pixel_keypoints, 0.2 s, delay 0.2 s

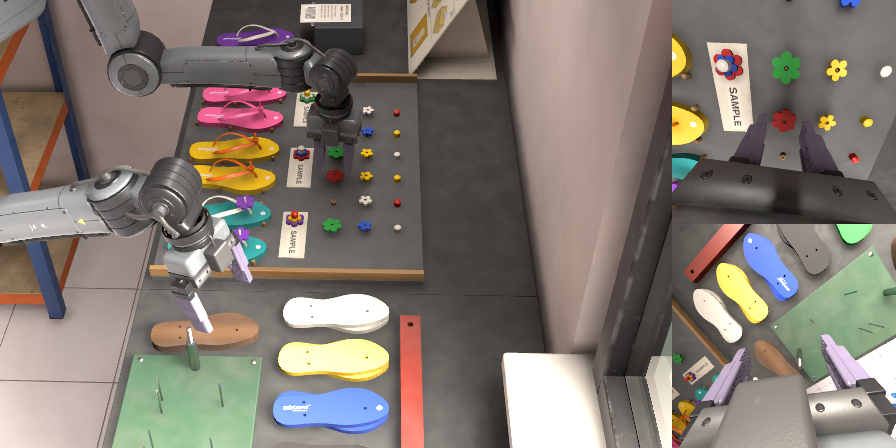R -166 109 1454, 26 74 63, -49 66 -57, 94. L -2 -116 1909, 1 73 69, 98 12 -15, 43. Base. Camera 2080, -1 -73 -69

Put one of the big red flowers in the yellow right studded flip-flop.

R358520500 L497335501514413501482408501 B500500500
